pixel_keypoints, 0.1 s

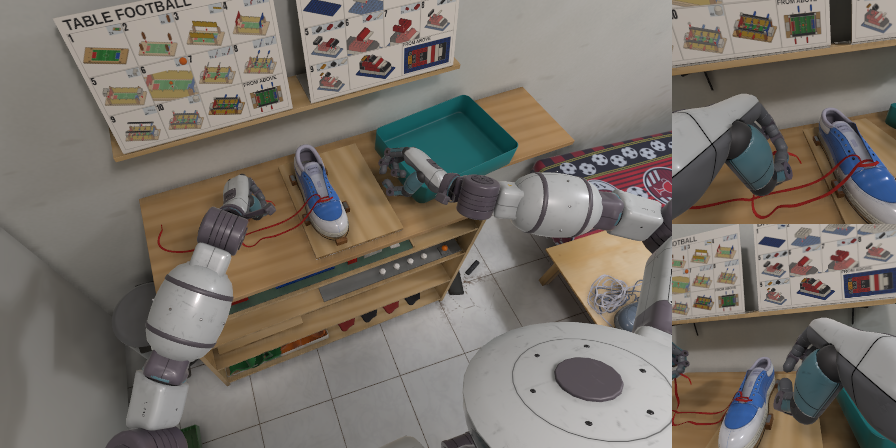R 120 -118 1087, -74 25 63, -18 -97 17, 3, tips 24 41 133, 27 75 135, 9 54 92. L -191 -57 1091, 33 16 93, 45 84 -31, 0, tips 24 -49 133, 28 -64 136, 9 -56 78. Base. Camera 1826, 0 -54 -84

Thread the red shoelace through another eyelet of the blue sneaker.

R585407500546435500544426499t500500500i500500500m500500501 L422437509441464509437451511t501490495i502510494m500500500 B500500500
